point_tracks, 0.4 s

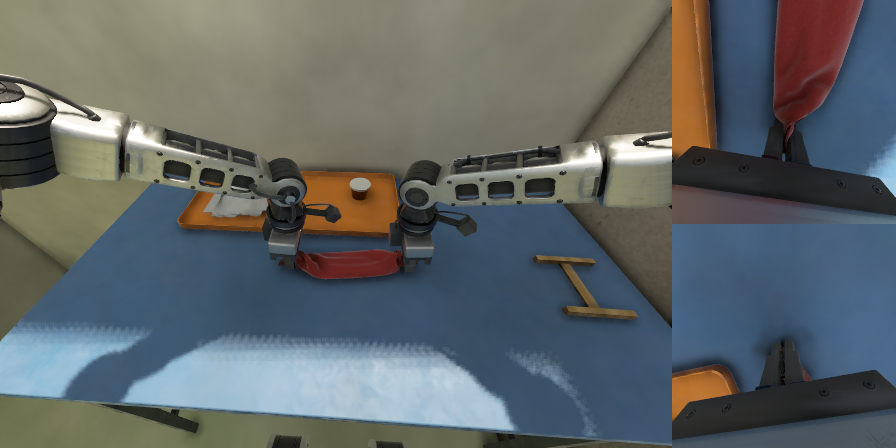R 157 86 544, 10 71 70, -6 71 -70, 5. L -99 80 551, -8 70 71, -5 71 -70, 6. Base. Camera 460, 0 -71 -71
0: (414.4, 223.7, 0.460)
1: (407.1, 258.4, 0.553)
2: (408.7, 267.7, 0.536)
10: (286.6, 220.8, 0.465)
11: (288.6, 264.5, 0.542)
12: (290.7, 254.9, 0.560)
base: (0.000, 0.000, 0.000)

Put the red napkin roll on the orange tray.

0: (415.2, 220.8, 0.456)
1: (407.6, 256.1, 0.549)
2: (409.4, 266.1, 0.531)
10: (286.1, 218.2, 0.462)
11: (288.2, 262.7, 0.538)
12: (290.5, 252.9, 0.556)
